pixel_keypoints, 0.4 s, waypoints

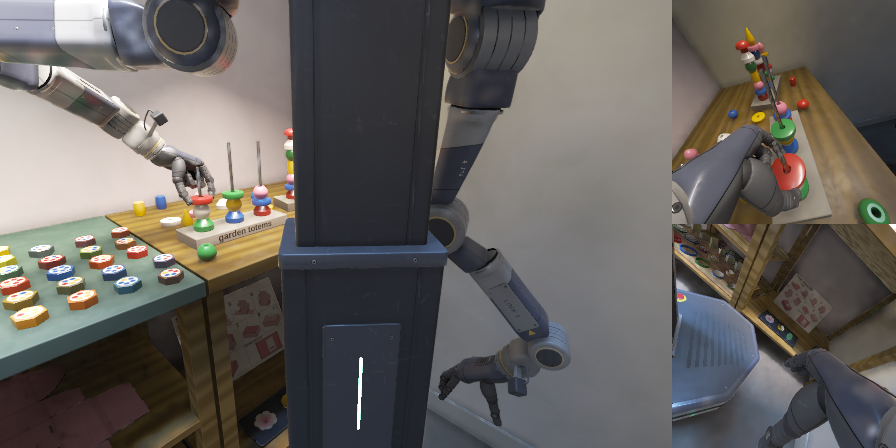R 292 401 771, -1 95 32, -80 -20 56, 96, tips 15 -12 123, 21 106 124, 4 106 125, -13 107 122, -28 104 102. L -333 -67 858, 32 94 12, -52 28 -81, 32, tips 15 -15 124, 15 -79 125, 6 -45 63, -10 -43 56, -22 -42 51. Base. Camera 1172, 1 -95 -32

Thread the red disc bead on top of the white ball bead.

R639703499 L346389499358461507370457493t501483497i502519497m500500500r500500500l500500500
